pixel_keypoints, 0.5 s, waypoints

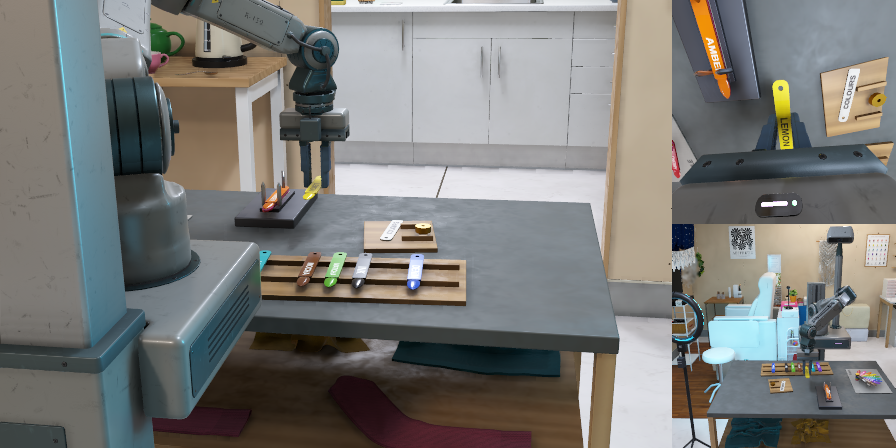R -33 -75 1612, 2 95 30, 98 3 -18, 19. Base. Camera 508, -2 -95 -30

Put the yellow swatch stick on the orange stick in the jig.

R434321560430418558445418559 B500500500
